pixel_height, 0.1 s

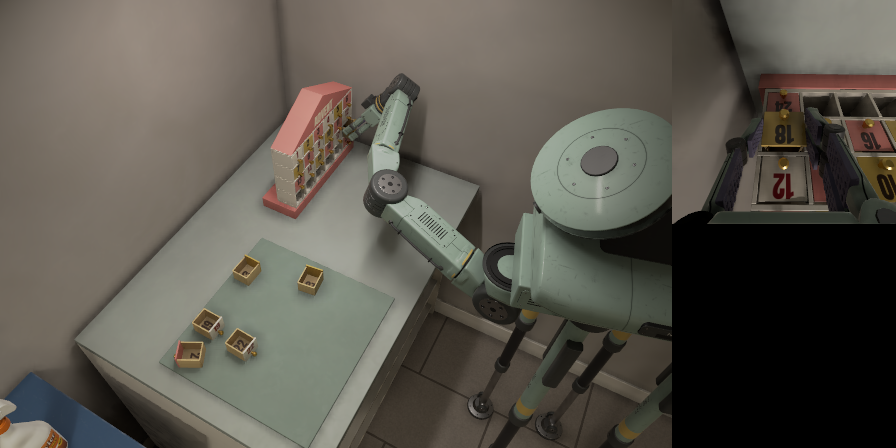R 48 1126 1350, -53 79 30, -49 0 -87, 49. Base. Camera 1255, -1 76 65, 100 1 0

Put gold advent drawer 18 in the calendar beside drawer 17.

R354126129500500500515 B500500500
